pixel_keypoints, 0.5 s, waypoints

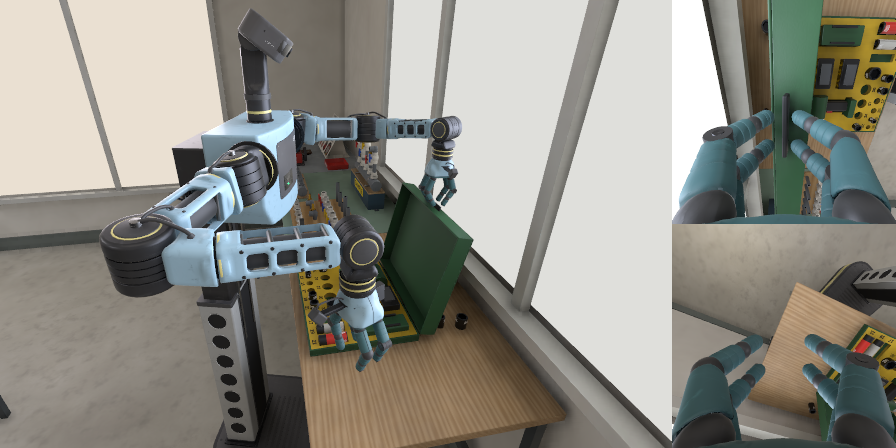R 40 225 656, 3 90 44, -56 -35 75, 43, tips 19 -30 131, 19 29 131, -19 29 131, -19 -30 131. L 312 -76 1142, -2 90 44, -98 7 -17, 18, tips 19 16 131, 19 -18 131, -19 -19 131, -19 16 131. Base. Camera 812, -1 -89 -45

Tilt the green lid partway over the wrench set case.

R521604500533701497510668503t500501500m500500500r500500500 L602411502594466504600466501t500493500i500509500m500509500r500489500 B500500500
